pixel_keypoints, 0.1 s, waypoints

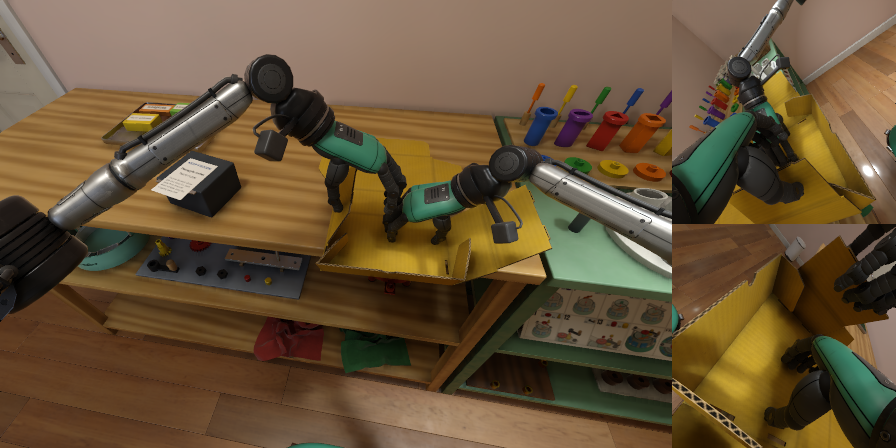R 152 26 592, 2 56 83, -99 -11 10, 65, tips 14 7 124, 21 88 125, 4 85 125, -12 87 121, -27 88 109. L 43 -30 480, 11 67 73, -99 2 13, 63, tips 14 -8 125, 21 -86 126, 4 -86 125, -12 -87 122, -28 -89 109. Base. Head 10 43. Camera 1335, -2 -67 -74

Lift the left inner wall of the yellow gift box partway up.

R590471525594530521559524518t501504500i501497500m500500500r500500500l500500500 L486356501473460501522457500t500498500i500499500m500500500r500500500 B499500500 E500499
